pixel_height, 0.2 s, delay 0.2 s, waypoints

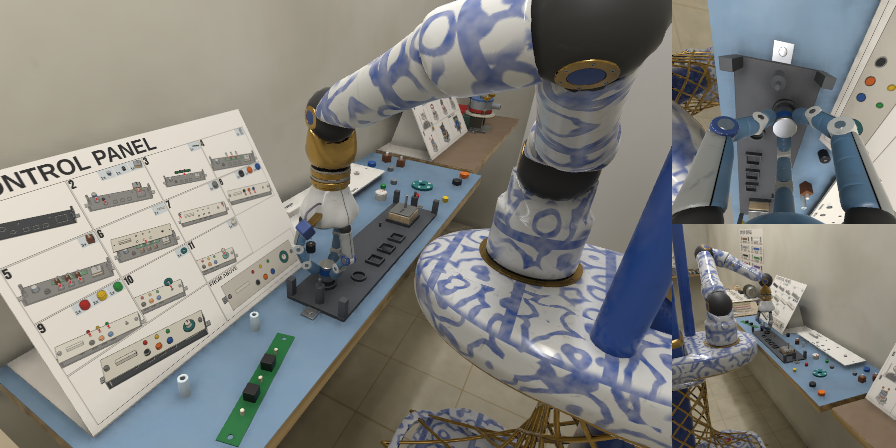R -1 386 566, 0 100 0, -63 0 78, 22, tips 0 -19 146, 17 9 146, -17 10 146. Base. Camera 433, 2 48 88, 100 -3 0

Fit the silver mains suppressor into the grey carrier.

R326268040500500500485t500510495i486493493m513492493 B500500500
